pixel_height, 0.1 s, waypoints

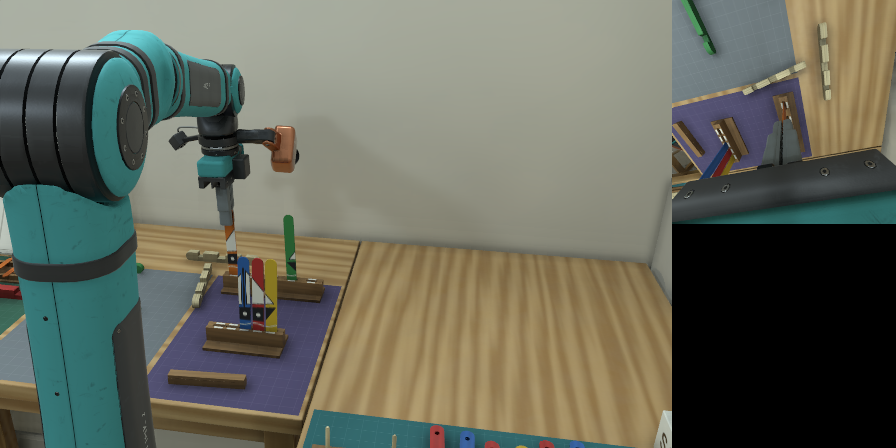R -189 452 1055, 3 100 -1, 17 0 99, 1. Camera 594, 0 40 92, 100 -1 0

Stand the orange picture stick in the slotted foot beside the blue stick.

R226208158500500500499
